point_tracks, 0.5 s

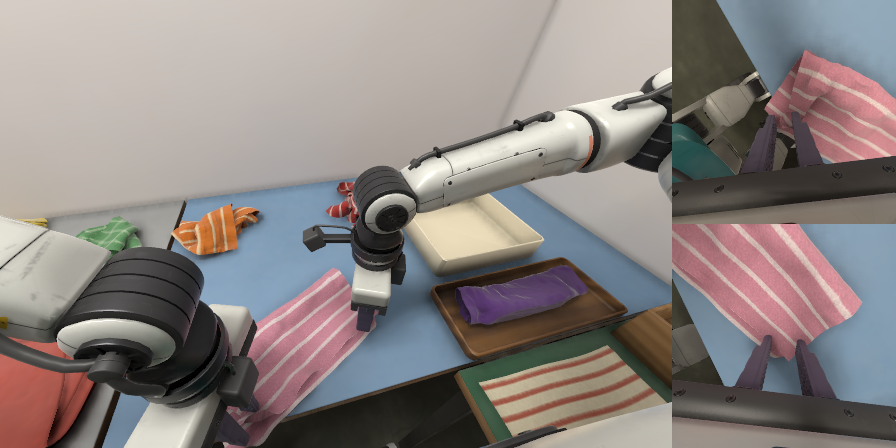R 53 165 450, 0 74 67, 18 -66 73, 36. L -122 258 319, 2 79 61, 11 -61 78, 23. Base. Head -15 42. Camera 437, 0 -74 -67
0: (370.2, 272.6, 0.370)
1: (362.4, 326.7, 0.429)
2: (365.1, 298.7, 0.470)
10: (211.6, 384.5, 0.245)
11: (248.5, 399.8, 0.336)
12: (234.9, 440.9, 0.302)
base: (0.000, 0.000, 0.000)
head: (-0.263, 0.732)

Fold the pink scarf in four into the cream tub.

0: (370.1, 273.0, 0.370)
1: (362.3, 327.0, 0.430)
2: (365.0, 298.9, 0.471)
10: (211.9, 383.7, 0.246)
11: (247.7, 401.9, 0.334)
12: (236.1, 437.2, 0.305)
head: (-0.264, 0.732)
